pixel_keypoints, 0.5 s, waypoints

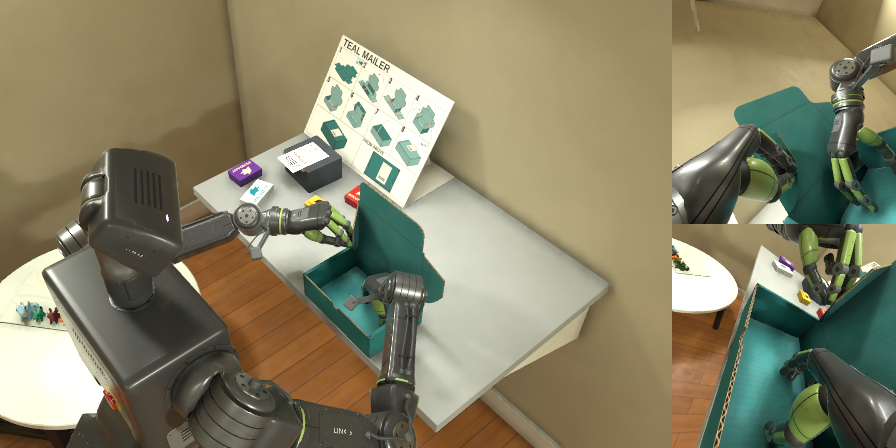R 89 196 1553, 1 70 71, -28 -68 68, 66, tips 14 7 124, 24 88 125, 6 88 125, -10 40 66, -21 40 59. L 25 38 1550, 80 48 36, -59 53 61, 0, tips 15 -40 123, 24 -48 125, 6 -49 125, -9 -41 60, -21 -40 55. Base. Camera 2047, -1 -71 -70

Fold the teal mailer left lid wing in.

R541584506543655508534618501t501510501i500499500m500502501l500500500 L487504486530532496534523497t500497499i500500500m500500499r500500500l501500499 B500500500
